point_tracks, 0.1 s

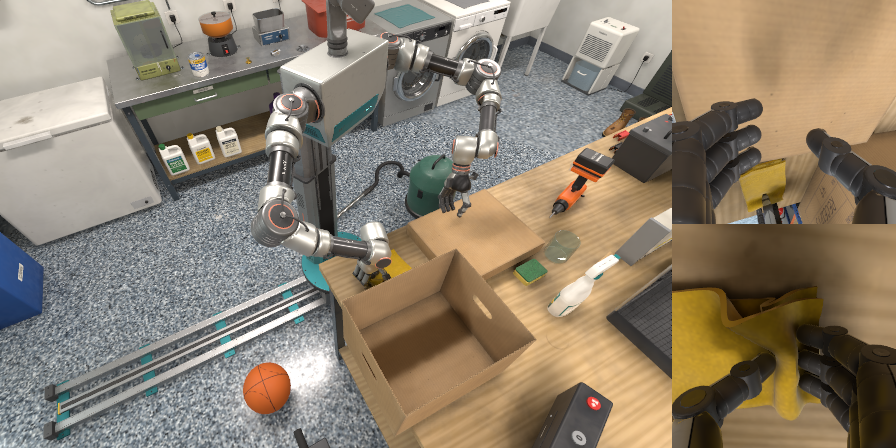R 121 192 1257, 2 66 75, -82 45 -37, 16, tips 0 -16 143, 23 19 145, 0 18 146, -23 19 145. L 435 -51 1293, 1 89 46, 48 40 -78, 36, tips 0 28 144, 23 -26 146, 0 -26 146, -23 -26 147. Base. Camera 2015, -3 -64 -77
0: (370.8, 257.1, 1.166)
1: (372.7, 274.2, 1.263)
2: (364.9, 279.2, 1.250)
3: (0.000, -0.016, 0.143)
4: (0.023, 0.019, 0.145)
5: (0.000, 0.018, 0.146)
6: (-0.023, 0.019, 0.145)
10: (458.1, 178.4, 1.238)
11: (458.8, 212.1, 1.271)
12: (447.5, 206.5, 1.315)
13: (0.000, 0.028, 0.144)
14: (0.023, -0.026, 0.146)
15: (0.000, -0.026, 0.146)
16: (-0.023, -0.026, 0.147)
base: (0.000, 0.000, 0.000)

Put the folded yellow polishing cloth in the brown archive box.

0: (371.2, 257.2, 1.167)
1: (371.4, 275.3, 1.261)
2: (367.0, 278.1, 1.254)
3: (0.000, -0.004, 0.139)
4: (0.023, 0.011, 0.144)
5: (0.000, 0.010, 0.144)
6: (-0.023, 0.011, 0.144)
10: (458.1, 178.4, 1.238)
11: (458.9, 212.1, 1.271)
12: (447.5, 206.5, 1.315)
15: (0.000, -0.027, 0.146)
16: (-0.023, -0.026, 0.146)
